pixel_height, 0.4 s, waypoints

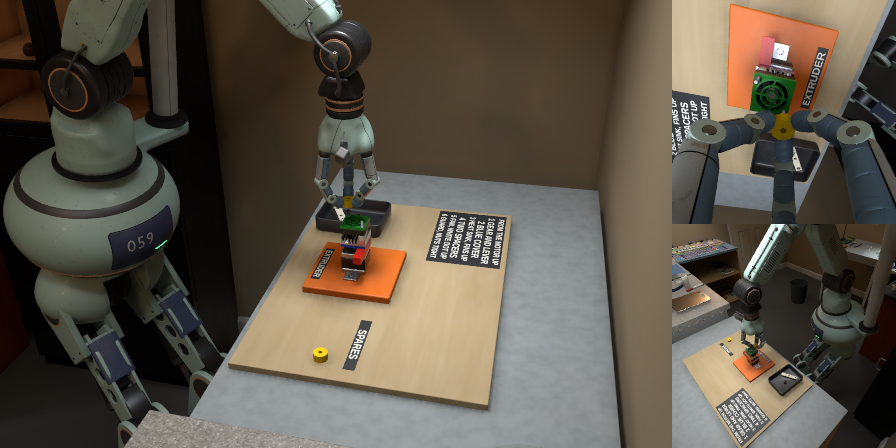R 3 564 1080, 1 100 -1, -83 1 55, 16, tips 0 -17 146, 14 8 146, -13 8 146. Base. Camera 717, -1 49 87, 100 3 0

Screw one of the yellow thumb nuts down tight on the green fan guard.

R347198151500501500485t500510495i488492493m513492493 B500500500
